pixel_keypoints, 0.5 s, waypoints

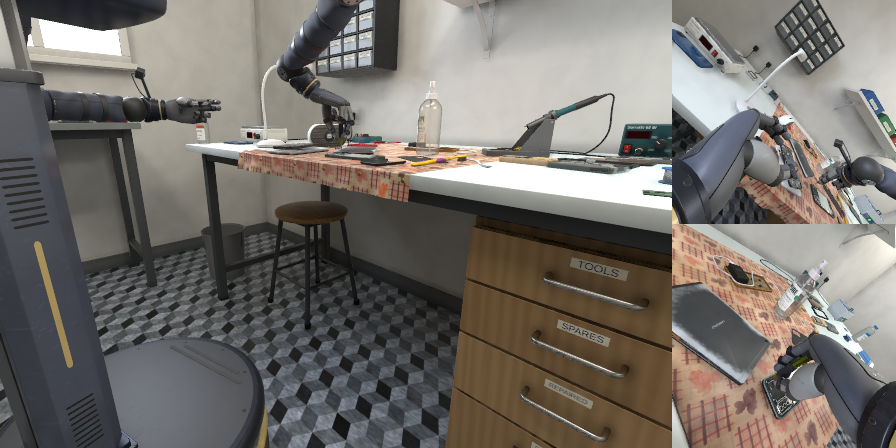R 12 -255 972, 16 95 27, 99 -15 -8, 4, tips 15 37 124, 24 57 126, 6 54 124, -10 43 57, -22 41 52. L -383 -367 1048, 97 7 -23, -24 28 -93, 35, tips 15 -22 124, 24 -72 125, 6 -72 125, -10 -40 66, -22 -39 59. Base. Camera 856, 0 -96 -29

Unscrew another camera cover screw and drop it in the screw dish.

R496303501501369500506368501t502511497i498493497m500497498r500500500l500500499 L343322500372321505380322496t500500500i500500500m500500500r500500500l500500499 B500500500
